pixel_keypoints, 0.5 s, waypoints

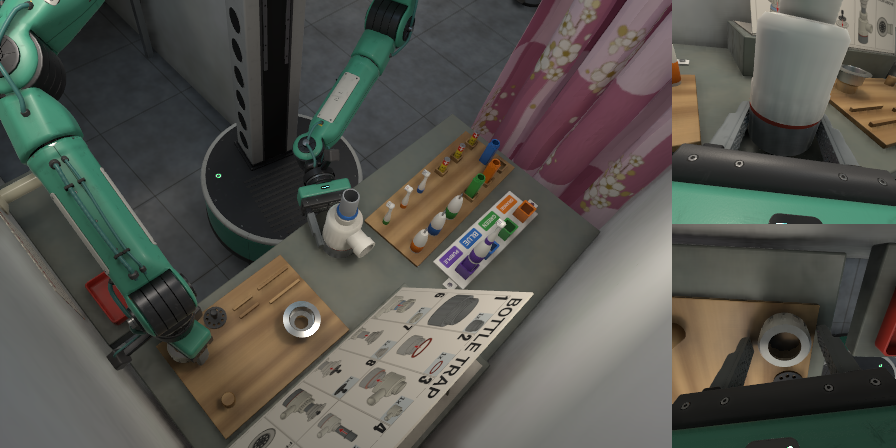R -266 210 850, -13 49 86, -83 -53 18, 72. L 6 27 1001, 30 88 -36, -94 21 -25, 71. Base. Camera 1696, 11 -49 -86

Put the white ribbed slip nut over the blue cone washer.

R338645505363695507334661502 L485444500482525501521512499 B500500500
